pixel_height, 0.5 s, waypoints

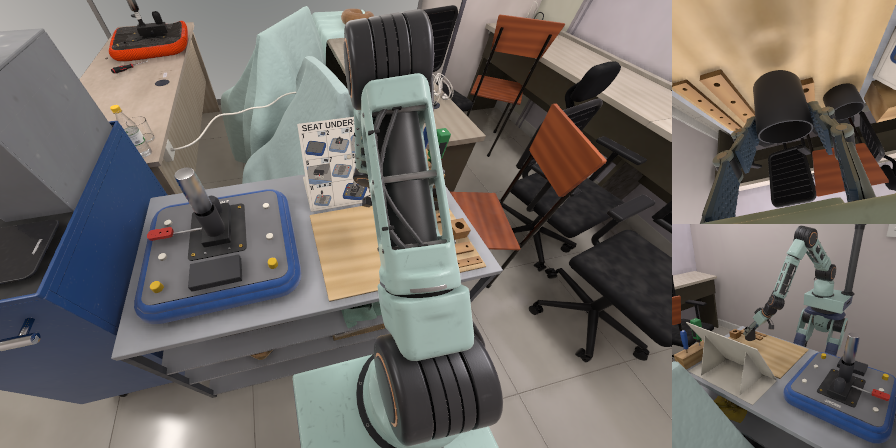R 254 659 561, 62 77 15, -23 0 97, 64. Base. Camera 770, 0 78 62, 100 0 0

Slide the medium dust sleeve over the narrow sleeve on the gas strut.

R410191213500481500491 B500500500
